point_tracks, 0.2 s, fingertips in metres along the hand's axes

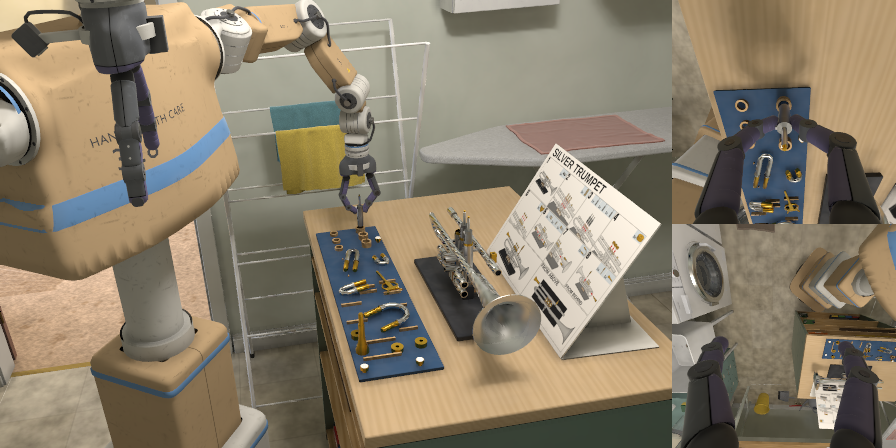R -187 -62 635, 6 89 44, -17 -43 89, 126, tips 0 -74 146, 0 74 147. L 60 -41 1671, 6 89 45, 98 -12 12, 9, tips 0 14 145, 0 -12 145. Base. Camera 784, -6 -89 -44
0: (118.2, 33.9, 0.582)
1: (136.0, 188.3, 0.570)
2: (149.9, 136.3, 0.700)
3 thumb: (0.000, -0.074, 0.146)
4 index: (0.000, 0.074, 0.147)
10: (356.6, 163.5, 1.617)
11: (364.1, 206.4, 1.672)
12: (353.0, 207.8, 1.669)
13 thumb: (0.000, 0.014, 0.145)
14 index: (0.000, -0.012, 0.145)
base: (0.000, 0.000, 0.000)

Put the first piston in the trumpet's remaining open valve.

0: (117.7, 33.9, 0.582)
1: (135.7, 188.4, 0.570)
2: (149.6, 136.3, 0.700)
10: (362.6, 155.8, 1.586)
11: (368.2, 200.1, 1.641)
12: (360.4, 201.0, 1.638)
13 thumb: (0.000, -0.013, 0.130)
14 index: (0.000, 0.025, 0.121)
